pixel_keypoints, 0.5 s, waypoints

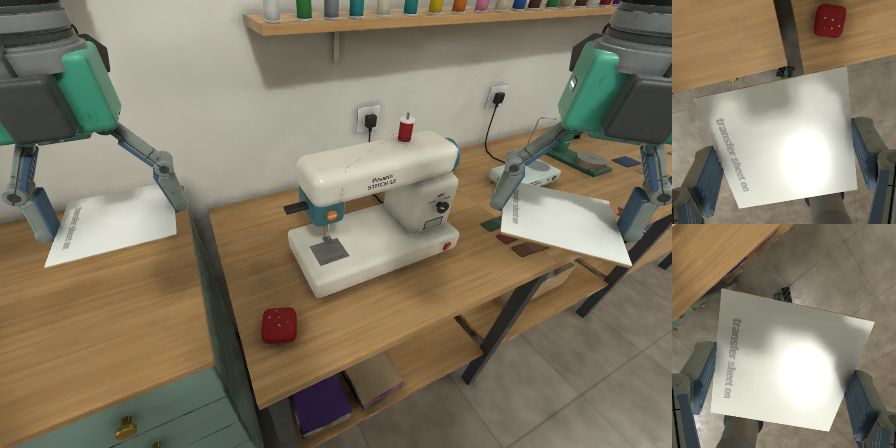R 208 -11 286, 0 76 64, 91 28 -32, 89. L -202 -9 284, 0 77 64, 91 -27 32, 89. Base. Head 0 40. Camera 1368, 1 -77 -64

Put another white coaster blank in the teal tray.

R822279510686467490784502525 L222269497341465482244496514 B535373479 E499500
